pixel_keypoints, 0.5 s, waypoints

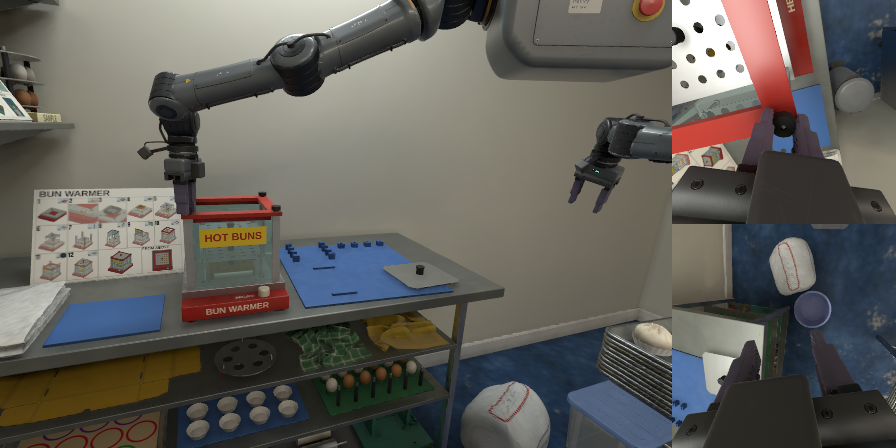R 712 -60 1036, 0 83 56, 59 45 -67, 56. L -370 -39 897, -5 97 25, -9 24 -97, 24. Base. Camera 482, 5 -97 -25

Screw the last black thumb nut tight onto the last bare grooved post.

R763410500 L348402500342475517359474483 B500500500
